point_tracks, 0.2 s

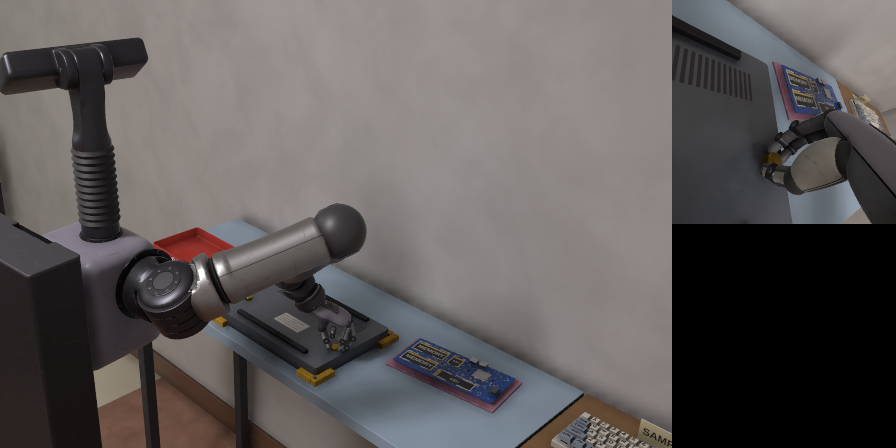R -2 249 1702, -3 90 43, 100 2 2, 10, tips 14 28 104, 21 50 105, 5 50 105, -8 35 47. Base. Camera 991, 3 -90 -43
0: (336.0, 293.3, 1.651)
1: (327.0, 343.9, 1.701)
2: (341.4, 344.1, 1.702)
3: (0.014, 0.028, 0.104)
4: (0.021, 0.050, 0.105)
5: (0.005, 0.050, 0.105)
6: (-0.008, 0.035, 0.047)
base: (0.000, 0.000, 0.000)

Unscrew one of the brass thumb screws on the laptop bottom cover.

0: (336.1, 293.7, 1.650)
1: (330.5, 346.1, 1.695)
2: (338.0, 342.8, 1.707)
3: (0.014, 0.044, 0.098)
4: (0.019, 0.043, 0.102)
5: (0.005, 0.044, 0.102)
6: (-0.009, 0.036, 0.047)
